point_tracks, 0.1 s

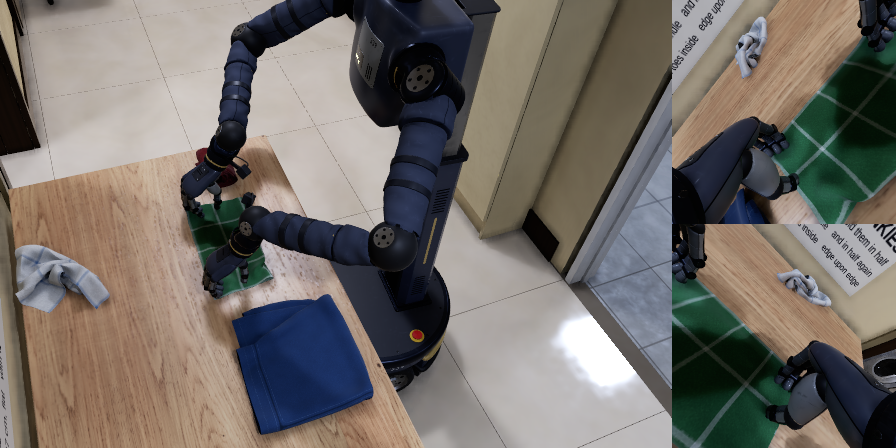R -339 -33 1662, -4 66 75, -84 38 -38, 28, tips 15 8 124, 21 53 125, 5 50 122, -11 48 117, -27 59 110. L -243 132 1513, 14 64 75, 98 -19 -2, 40, tips 15 -19 124, 21 -74 126, 4 -74 125, -13 -75 121, -28 -77 109. Base. Camera 2046, 6 -67 -74
0: (196.2, 176.4, 1.572)
1: (210.5, 206.5, 1.671)
2: (193.1, 213.6, 1.653)
3: (0.015, 0.008, 0.124)
4: (0.021, 0.053, 0.125)
5: (0.005, 0.050, 0.122)
6: (-0.011, 0.048, 0.117)
7: (-0.027, 0.059, 0.110)
10: (216.1, 248.1, 1.423)
11: (243.1, 277.6, 1.513)
12: (217.8, 282.4, 1.514)
13: (0.015, -0.019, 0.124)
14: (0.021, -0.074, 0.126)
15: (0.004, -0.074, 0.125)
16: (-0.013, -0.075, 0.121)
17: (-0.028, -0.077, 0.109)
base: (0.000, 0.000, 0.000)

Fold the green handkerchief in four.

0: (197.3, 174.9, 1.568)
1: (212.0, 205.5, 1.667)
2: (193.8, 212.0, 1.649)
3: (0.015, 0.009, 0.125)
4: (0.021, 0.054, 0.126)
6: (-0.012, 0.049, 0.117)
10: (216.0, 249.2, 1.424)
11: (243.5, 278.4, 1.513)
12: (217.7, 283.4, 1.515)
13: (0.015, -0.020, 0.124)
14: (0.022, -0.077, 0.126)
16: (-0.012, -0.074, 0.122)
17: (-0.027, -0.077, 0.109)
